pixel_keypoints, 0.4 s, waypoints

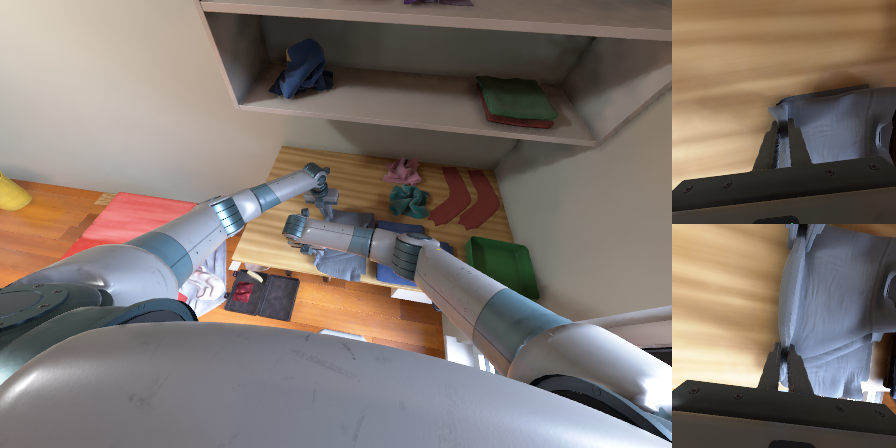R -69 113 897, 19 39 90, 97 8 -23, 12. L -35 -38 992, 16 50 85, 97 8 -22, 14. Base. Head 10 58. Camera 1642, 0 -53 -85

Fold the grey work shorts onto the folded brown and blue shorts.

R475528504481541502486542505 L487463504494487505490486502 B500500500
